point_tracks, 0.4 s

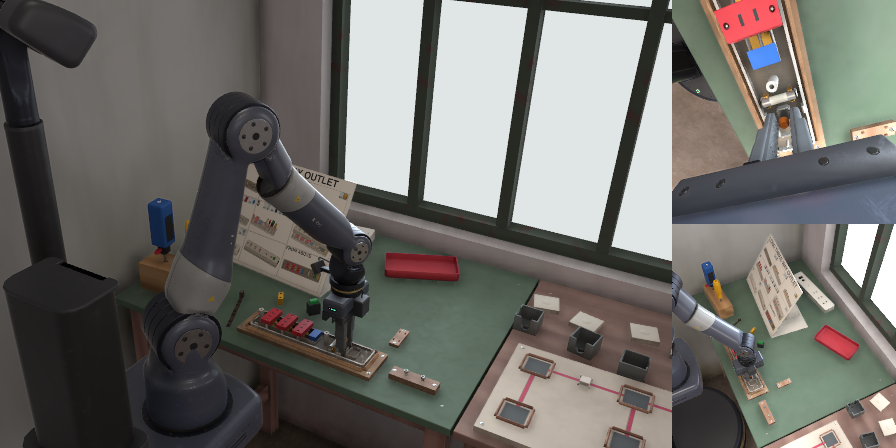R 17 238 1398, -3 89 45, 49 -38 79, 17. Base. Camera 882, 3 -89 -45
0: (345.7, 289.1, 1.344)
1: (339.0, 343.3, 1.383)
2: (347.6, 334.1, 1.412)
base: (0.000, 0.000, 0.000)

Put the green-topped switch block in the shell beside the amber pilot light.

0: (346.0, 286.1, 1.341)
1: (339.3, 340.5, 1.380)
2: (348.0, 331.4, 1.409)
